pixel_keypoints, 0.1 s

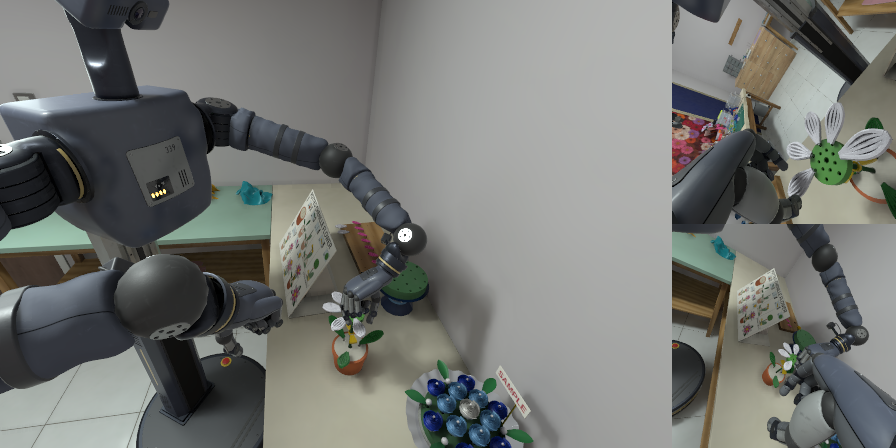R -137 174 460, -5 84 54, 38 -48 79, 17, tips 15 24 124, 16 69 125, 6 43 74, -10 40 66, -21 39 60. L 54 223 700, -2 98 22, 99 -2 16, 20, tips 15 -22 124, 16 -71 125, 6 -43 74, -10 -40 66, -21 -39 59. Base. Camera 802, 5 -84 -53

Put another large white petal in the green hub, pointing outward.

R400580501402683496419651504t500500500i500500500m500501499r500500500l500500500 L522560504528630508515633505t500500500i500500500m500500500r500500500l501500500 B500500500
